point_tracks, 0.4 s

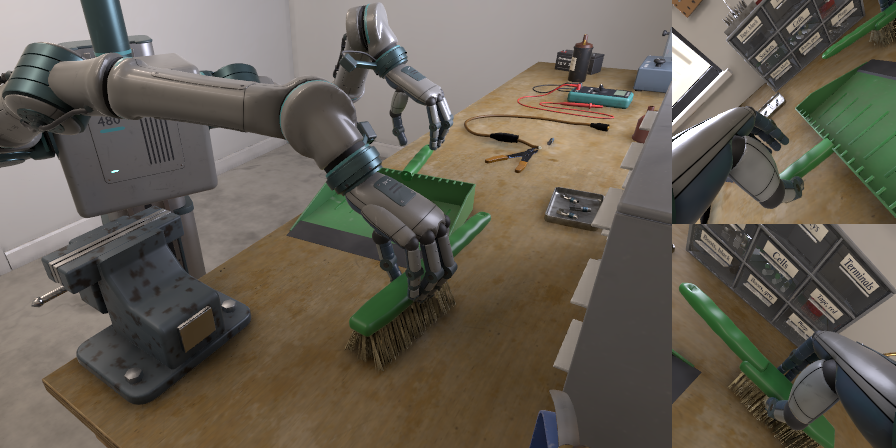R 96 63 560, 12 88 45, 83 16 -53, 31, tips 15 20 122, 21 67 123, 4 65 123, -13 63 120, -28 62 108. L 152 -154 877, 9 89 45, -82 -19 54, 48, tips 15 -16 122, 21 -79 123, 4 -79 123, -13 -79 120, -27 -81 107. Camera 395, -3 -87 -50
0: (411.7, 182.6, 0.505)
1: (397.0, 272.5, 0.573)
2: (437.5, 281.9, 0.546)
3: (0.015, 0.020, 0.122)
4: (0.021, 0.067, 0.123)
5: (0.004, 0.065, 0.123)
6: (-0.013, 0.063, 0.120)
7: (-0.028, 0.062, 0.108)
10: (417.1, 72.1, 0.823)
11: (401.2, 137.6, 0.895)
12: (435.0, 141.3, 0.859)
13: (0.015, -0.016, 0.122)
14: (0.021, -0.079, 0.123)
15: (0.004, -0.079, 0.123)
16: (-0.013, -0.079, 0.120)
17: (-0.027, -0.081, 0.107)

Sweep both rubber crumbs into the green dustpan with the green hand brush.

0: (411.7, 182.6, 0.506)
1: (402.4, 273.9, 0.569)
2: (431.4, 280.6, 0.550)
3: (0.015, 0.044, 0.115)
4: (0.020, 0.054, 0.120)
5: (0.004, 0.060, 0.121)
6: (-0.012, 0.057, 0.118)
10: (417.0, 88.8, 0.839)
11: (401.4, 151.8, 0.912)
12: (434.5, 156.1, 0.875)
17: (-0.027, -0.081, 0.106)
